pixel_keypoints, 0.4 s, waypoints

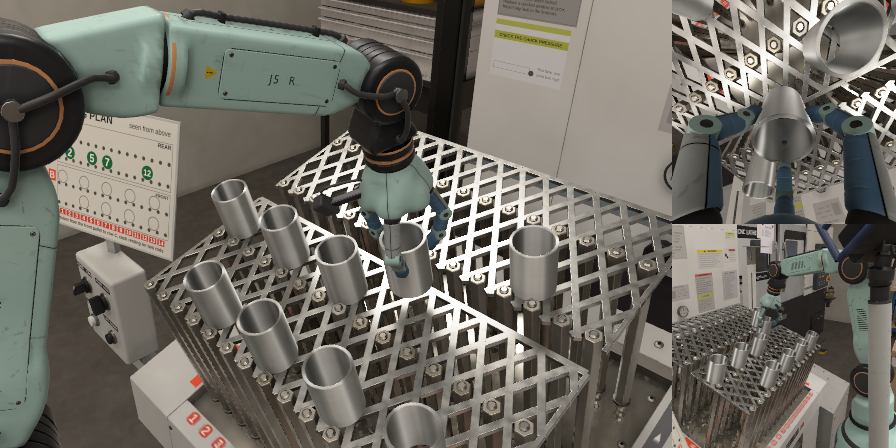R 93 33 800, 20 74 65, 24 -68 70, 51, tips 0 -35 146, 29 17 146, -27 17 146. Base. Camera 1616, 1 -87 -49

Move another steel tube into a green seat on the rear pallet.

R557361594565484594572446578t500534484i461476474m539476474 B500500500
